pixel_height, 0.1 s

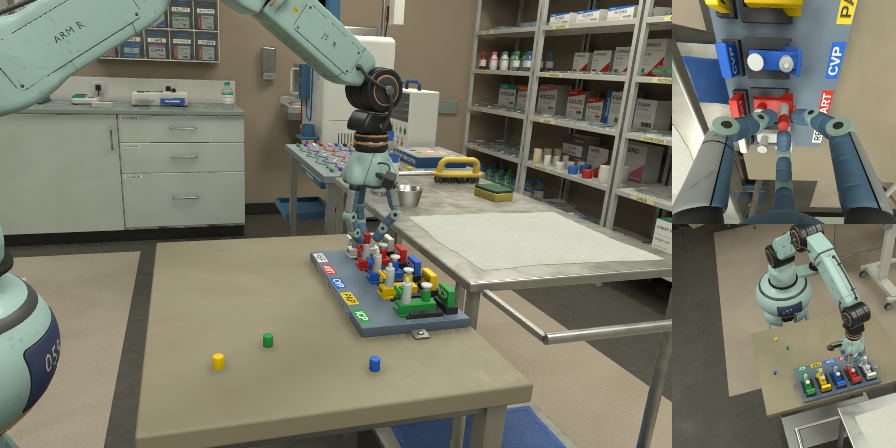R 66 292 950, 1 100 0, -97 1 23, 21, tips 0 -19 147, 16 9 147, -16 9 146. Base. Camera 374, 1 28 96, 100 -4 0

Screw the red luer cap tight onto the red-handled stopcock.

R366232082500484500490t500505500i495497499m504498500 B500500500
